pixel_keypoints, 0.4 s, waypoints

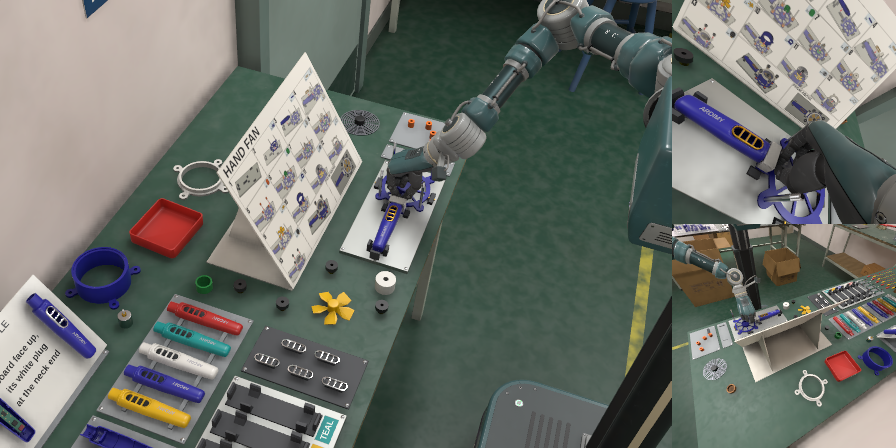R 143 -60 1715, -5 70 71, -94 -28 21, 0, tips 15 40 123, 19 50 123, 6 44 72, -10 40 64, -21 39 57. Base. Camera 1963, 5 -69 -72

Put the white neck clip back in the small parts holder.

R570379486569445487560441487t500497501i498506503m500500503r500500502l500500502 B500500500
